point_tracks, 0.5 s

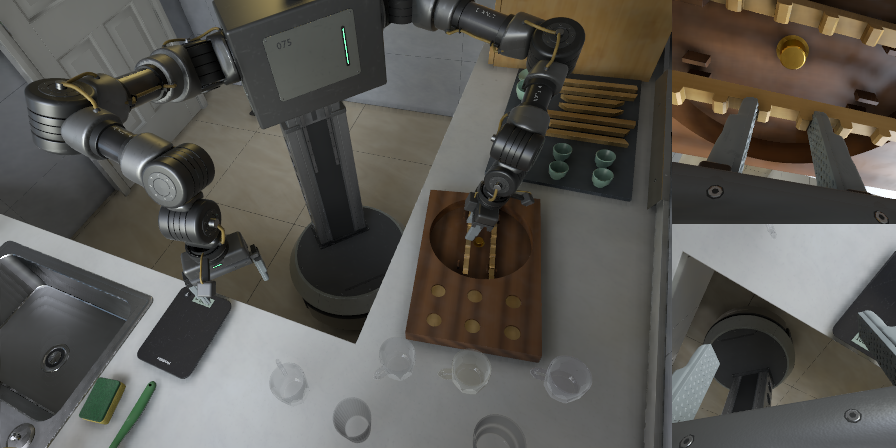R -197 119 862, 16 61 78, -92 37 -10, 110. L 343 10 1120, -10 55 83, -25 79 -56, 41. Base. Camera 1010, -16 -61 -78
0: (210.8, 249.9, 0.768)
1: (265.3, 271.6, 0.868)
2: (202.2, 297.2, 0.855)
10: (488.9, 198.3, 1.021)
11: (469.5, 236.5, 1.103)
12: (471.3, 217.4, 1.137)
base: (0.000, 0.000, 0.000)

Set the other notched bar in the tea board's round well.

0: (210.8, 249.9, 0.768)
1: (265.4, 271.5, 0.868)
2: (202.3, 297.2, 0.855)
10: (484.6, 204.0, 1.043)
11: (465.9, 240.2, 1.126)
12: (467.6, 222.8, 1.157)
